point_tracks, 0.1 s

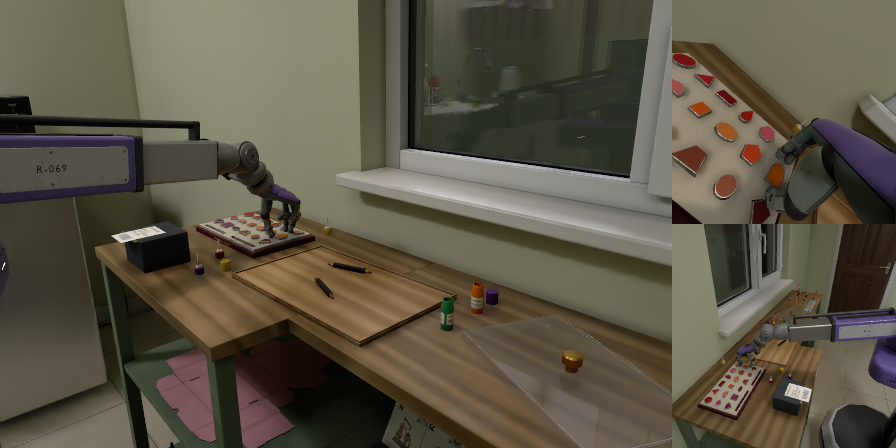R -137 14 1293, 3 95 32, 72 -24 65, 37, tips 14 19 122, 24 70 123, 6 71 123, -8 31 75, -18 32 67. Base. Camera 429, -3 -96 -29
0: (277.0, 181.7, 1.255)
1: (270.8, 231.5, 1.274)
2: (288.8, 225.9, 1.311)
3: (0.014, 0.019, 0.122)
4: (0.024, 0.070, 0.123)
5: (0.006, 0.071, 0.123)
6: (-0.008, 0.031, 0.075)
7: (-0.018, 0.032, 0.067)
base: (0.000, 0.000, 0.000)

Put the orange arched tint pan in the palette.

0: (280.5, 175.7, 1.236)
1: (276.5, 225.8, 1.259)
2: (290.6, 221.3, 1.289)
3: (0.015, 0.027, 0.122)
4: (0.024, 0.065, 0.123)
5: (0.006, 0.066, 0.123)
6: (-0.008, 0.032, 0.078)
7: (-0.018, 0.033, 0.071)
